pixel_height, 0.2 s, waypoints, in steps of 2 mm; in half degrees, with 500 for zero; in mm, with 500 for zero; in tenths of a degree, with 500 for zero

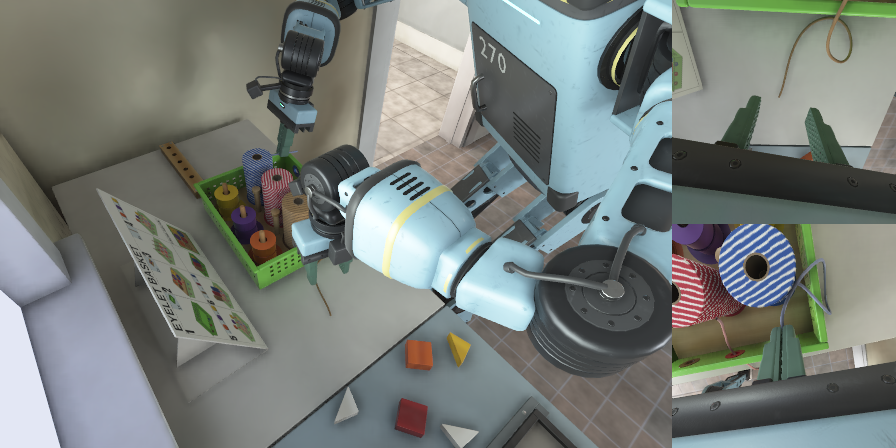R -88 522 681, -21 97 -15, -59 0 81, 0. L 18 535 369, 0 100 -2, 90 1 43, 50. Base. Camera 1327, 4 75 67, 100 -6 0

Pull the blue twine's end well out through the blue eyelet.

R283151403500500500499 L327270396 B500500500
